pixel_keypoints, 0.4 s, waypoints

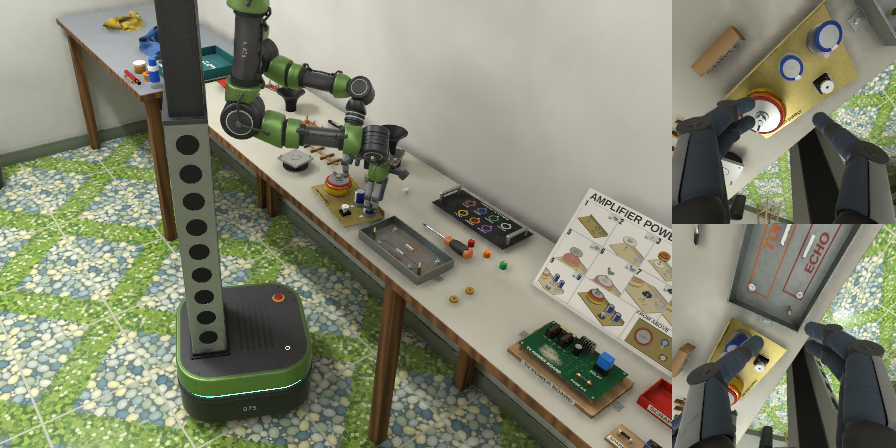R 117 -64 1780, -5 81 58, -39 52 -76, 45, tips 0 -32 145, 12 31 146, -12 31 147. L 44 -179 1927, -4 82 58, -32 53 -78, 64, tips 0 41 145, 12 -39 147, -12 -40 147. Base. Camera 1101, 4 -81 -58

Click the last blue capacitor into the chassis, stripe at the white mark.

R543411500542458498535473502t500500500i500499500m500500500 L502348504496410503505390506t500501500i500499500m500499500 B500501500
